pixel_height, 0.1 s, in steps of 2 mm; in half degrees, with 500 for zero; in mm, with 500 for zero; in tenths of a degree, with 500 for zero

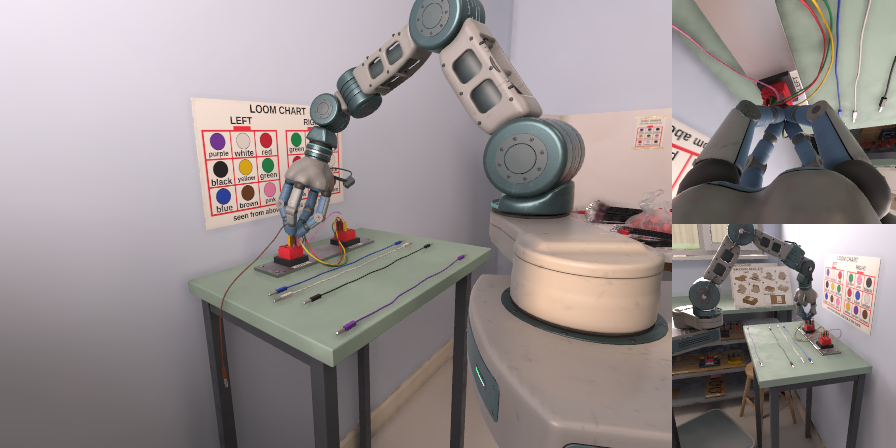R -98 180 786, -34 94 -9, -28 -19 -94, 4, tips 0 -10 156, 12 0 158, 0 13 157, -12 0 158. Base. Camera 1120, -1 22 98, 100 4 0

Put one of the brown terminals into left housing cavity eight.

R295228469500500500529t500483501i512500500m500514500r486500499 B500500500
